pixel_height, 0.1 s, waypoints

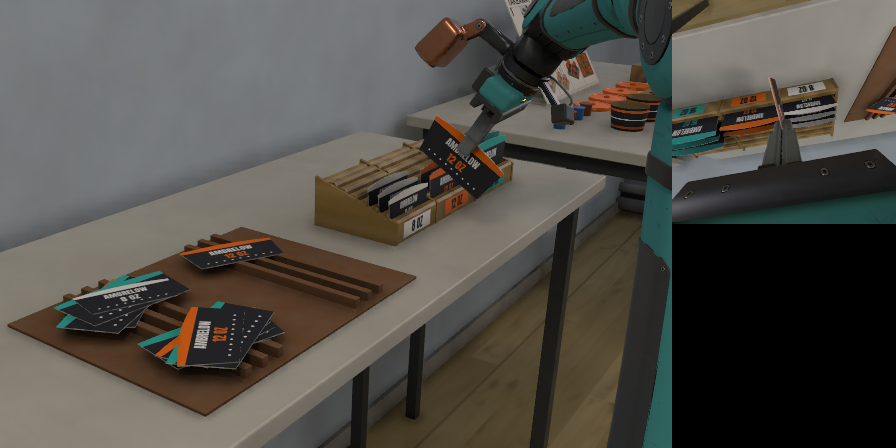R 201 301 1167, -44 85 30, -54 1 -84, 0. Camera 430, 1 34 94, 100 -2 0

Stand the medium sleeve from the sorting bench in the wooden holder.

R450123149504445462500
